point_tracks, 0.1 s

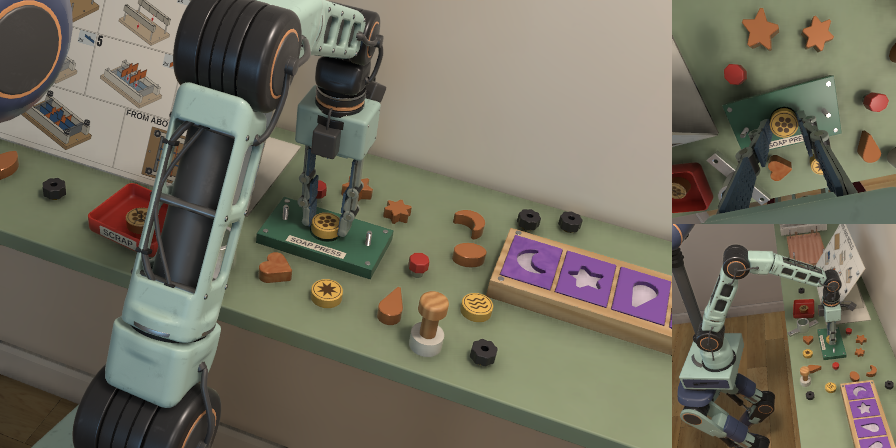R -12 -13 1326, -9 78 62, 93 29 -23, 40. Camera 1794, 9 -78 -62
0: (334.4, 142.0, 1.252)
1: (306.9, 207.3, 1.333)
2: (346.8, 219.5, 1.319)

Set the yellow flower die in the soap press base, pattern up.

0: (334.2, 145.1, 1.255)
1: (309.8, 211.1, 1.335)
2: (343.4, 221.4, 1.323)
